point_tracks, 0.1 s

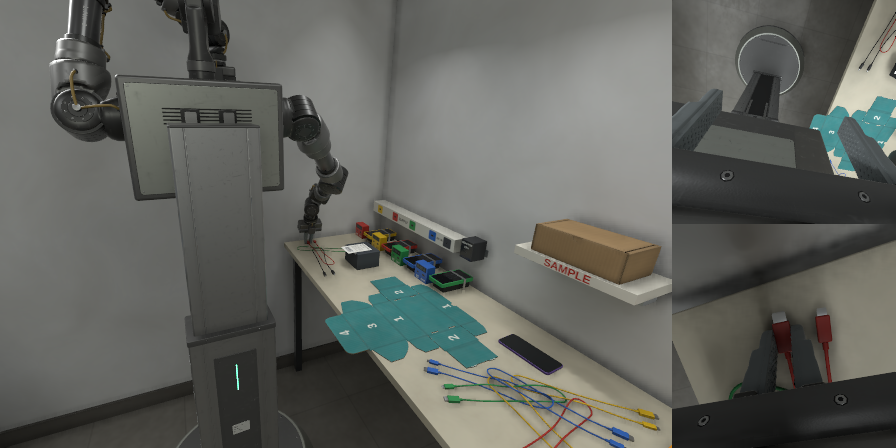R -141 84 1722, -14 80 58, 94 -8 33, 15. L -367 -361 1069, -3 95 32, 91 -11 41, 110. Base. Camera 653, 3 -95 -32
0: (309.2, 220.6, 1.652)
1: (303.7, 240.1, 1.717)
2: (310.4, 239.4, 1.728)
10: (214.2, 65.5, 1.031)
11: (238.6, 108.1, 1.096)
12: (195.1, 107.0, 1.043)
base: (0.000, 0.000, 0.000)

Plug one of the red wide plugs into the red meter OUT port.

0: (309.6, 218.3, 1.647)
1: (305.4, 237.9, 1.713)
2: (309.4, 237.5, 1.720)
10: (214.3, 65.6, 1.032)
11: (238.8, 108.1, 1.097)
12: (195.2, 107.0, 1.044)
